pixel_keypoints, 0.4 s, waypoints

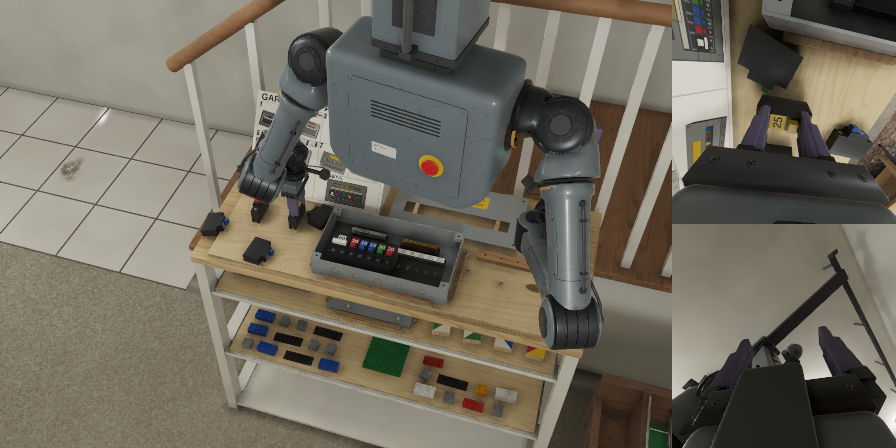R 500 -203 1547, 16 -89 -44, -17 -46 87, 94. L -113 -53 2195, 2 69 72, -32 69 -65, 39. Base. Camera 1625, -3 -69 -72

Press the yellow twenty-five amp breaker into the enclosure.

R726430500 L509385468503430481506422469
